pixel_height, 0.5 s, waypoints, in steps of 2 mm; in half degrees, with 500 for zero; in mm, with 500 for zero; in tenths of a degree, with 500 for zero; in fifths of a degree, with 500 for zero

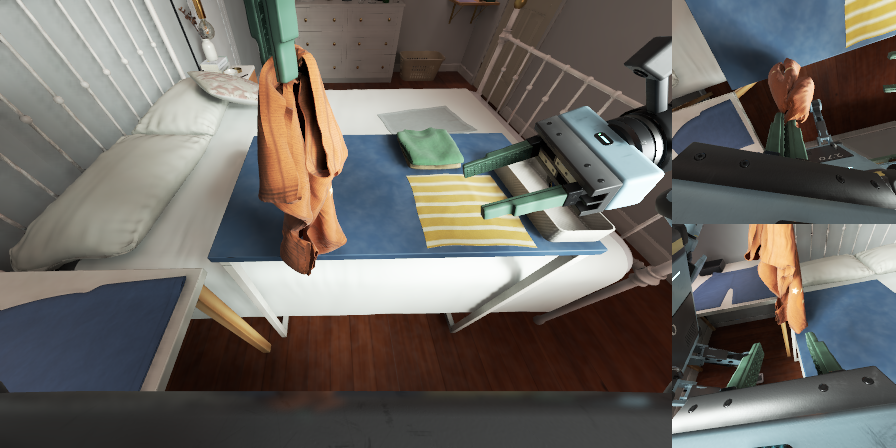R 186 194 213, -88 47 4, 0 -8 100, 60. L -49 66 232, 0 100 -1, 87 0 -49, 3. Base. Head 0 52. Camera 1231, 0 78 62, 100 0 0

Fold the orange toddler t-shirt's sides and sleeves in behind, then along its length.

R482187519 L279062583500500500501 B530500500
